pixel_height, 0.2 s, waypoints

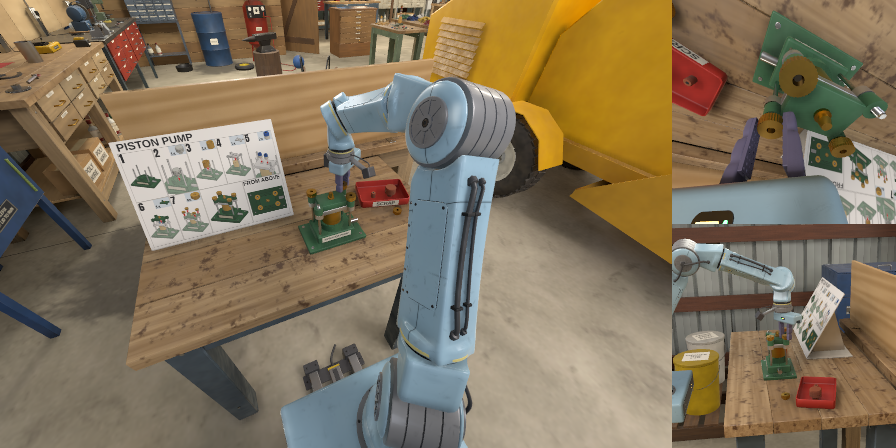R 12 421 595, 1 100 0, -51 0 -86, 27. Base. Camera 573, 0 69 73, 100 0 0

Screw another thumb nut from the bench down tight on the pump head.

R337184152501553500491 B500500500
